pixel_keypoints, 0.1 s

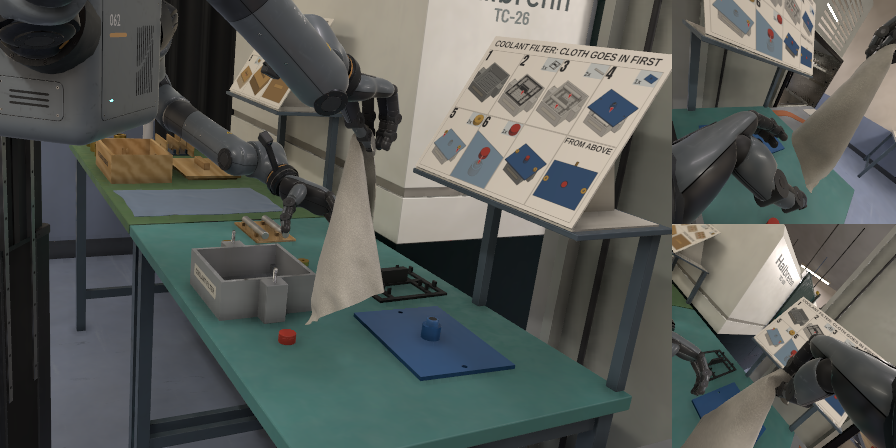R 53 -130 1099, 18 81 57, 62 -54 57, 0, tips 15 42 123, 24 51 125, 6 51 125, -13 47 121. L -43 8 1276, -2 72 -69, -99 -9 -6, 76, tips 17 0 123, 28 -93 125, 6 -93 124, -17 -93 121. Base. Camera 1366, 10 -96 -28

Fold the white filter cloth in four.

R525268495530380497537369501t507534482i498477489m500488493r500500500 L478438499451502500501509499t500500500i500500500m500500500r500500500 B500500500
